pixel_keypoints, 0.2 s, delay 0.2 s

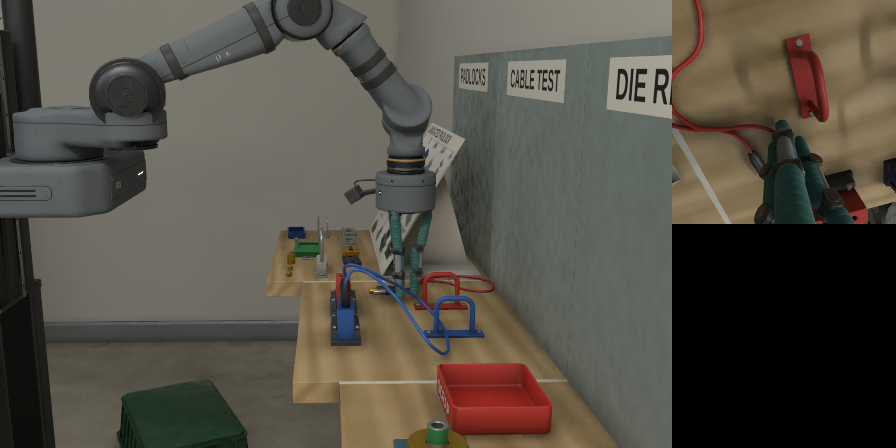R 117 108 1243, 1 98 20, 49 17 -85, 17. Camera 1252, 0 -98 -21

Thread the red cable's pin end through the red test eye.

R576480510570580499580583516
